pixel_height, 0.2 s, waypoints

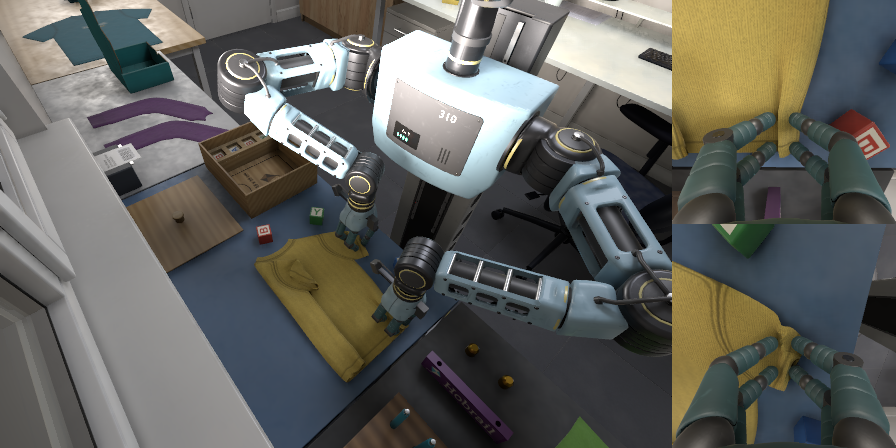R 77 700 516, -1 100 0, 76 1 64, 13, tips 18 -14 131, 19 15 131, -19 13 131, -19 -14 131. L 156 700 308, 0 100 0, 77 0 64, 13, tips 19 13 131, 19 -17 131, -19 -16 130, -19 14 131. Base. Camera 716, 3 78 63, 100 -4 0

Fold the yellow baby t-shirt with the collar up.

R354239014500500500492t500505500i500496500m500495500r500504500 L394318014500500500495t500495500i500499500m500503500r500496500
